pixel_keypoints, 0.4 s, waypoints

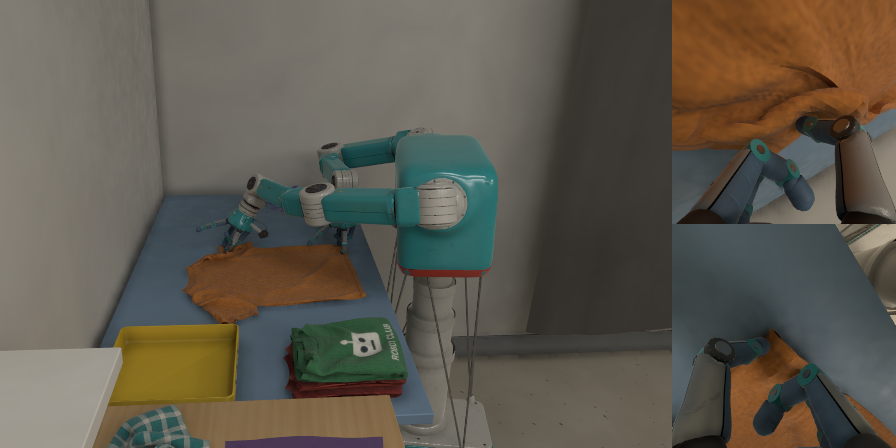R 16 71 1840, -5 91 40, 16 40 -90, 40, tips 0 -26 123, -17 0 79, 0 27 123, -98 0 106. L -334 69 1800, -53 83 20, 25 37 -89, 33, tips 0 23 123, -17 0 79, 0 -24 123, -98 0 106. Base. Camera 786, 4 -92 -38

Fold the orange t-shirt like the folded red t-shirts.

R506482501502529501506542501i500500501m500500500r500500500 L410487501390540504389531499i500500500m500500500r500500500 B500500500
